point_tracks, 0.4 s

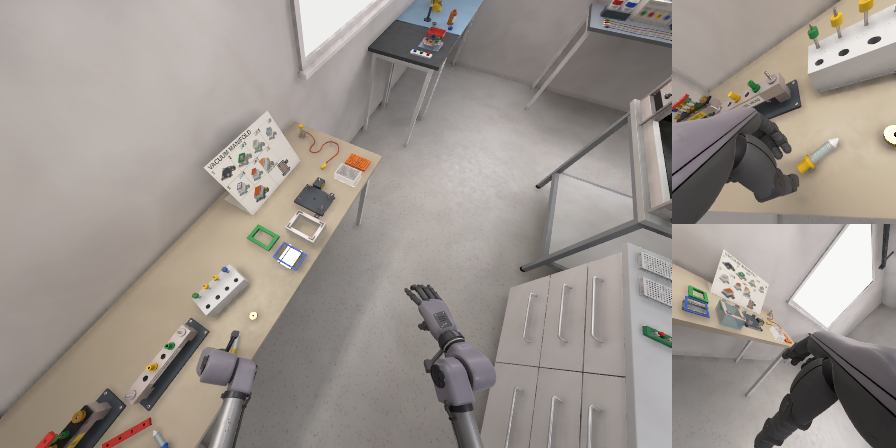R 255 269 717, -9 15 98, -25 -96 12, 96, tips 15 -12 123, 26 105 124, 5 106 125, -16 106 122, -40 102 103. L -379 456 774, 14 52 84, 98 4 -19, 29, tips 15 -25 124, 22 -69 125, 5 -69 125, -11 -40 66, -27 -38 59. Base. Head 0 62. Camera 968, 0 -47 -88
0: (434.3, 316.7, 0.599)
1: (419.9, 325.4, 0.710)
2: (409.4, 288.9, 0.725)
3: (0.015, -0.012, 0.123)
4: (0.026, 0.105, 0.124)
5: (0.005, 0.106, 0.125)
6: (-0.016, 0.106, 0.122)
7: (-0.040, 0.102, 0.103)
10: (203.0, 354.4, 0.672)
11: (231.7, 356.1, 0.769)
12: (219.0, 354.0, 0.778)
13: (0.015, -0.025, 0.124)
14: (0.022, -0.069, 0.125)
15: (0.005, -0.069, 0.125)
16: (-0.011, -0.040, 0.066)
17: (-0.027, -0.038, 0.059)
base: (0.000, 0.000, 0.000)
head: (-0.001, 1.081)

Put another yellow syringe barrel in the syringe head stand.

0: (434.3, 316.9, 0.599)
1: (420.0, 325.4, 0.710)
2: (409.5, 288.9, 0.724)
10: (204.3, 366.3, 0.658)
11: (232.2, 355.9, 0.771)
12: (218.0, 357.4, 0.771)
16: (-0.012, -0.040, 0.065)
17: (-0.027, -0.037, 0.059)
